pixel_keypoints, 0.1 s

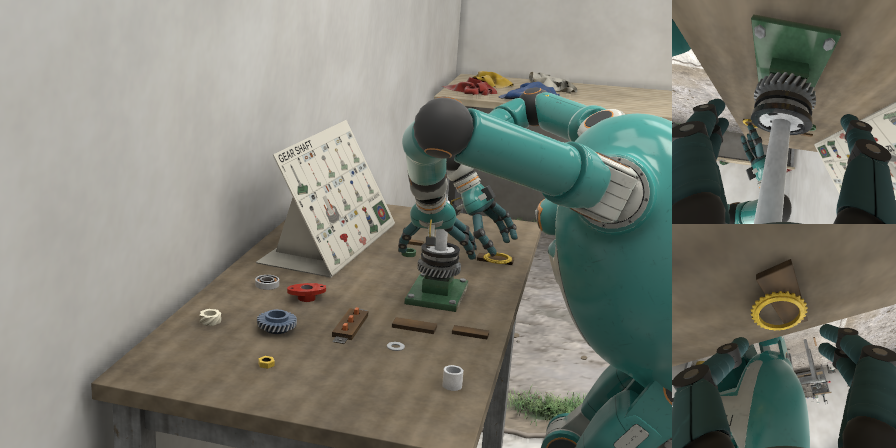R 387 43 2149, 49 87 2, 56 -33 76, 79, tips 0 -49 145, 12 47 146, -12 47 146. L 212 51 1904, 17 62 76, -97 -2 23, 126, tips 0 74 145, 12 -72 147, -12 -72 147. Camera 766, 3 -95 -32

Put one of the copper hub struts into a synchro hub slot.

R638460500652538499672514501t500500500i500500500m500500500 L588480491565533491626538488t500488500i500512500m500510500
